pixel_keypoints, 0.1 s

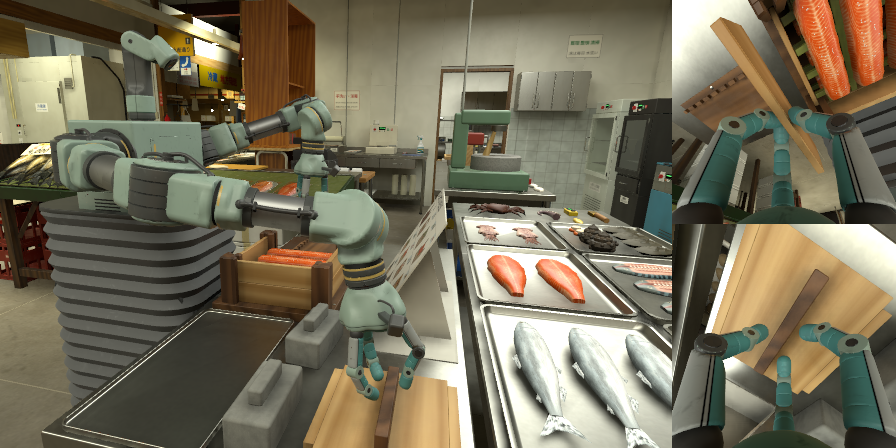R 71 228 593, 19 97 13, -95 15 27, 40, tips 0 -28 147, 24 14 147, -24 14 147. L -76 -48 1135, -8 96 26, -23 23 -94, 4, tips 0 13 145, 5 -7 143, -5 -7 143. Base. Camera 427, 1 -97 -24

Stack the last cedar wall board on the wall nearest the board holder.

R533616500569729499526733501t500500500i501501501m500500501 L473414470468481466472478475t500477485i479516481m521516482 B500500500
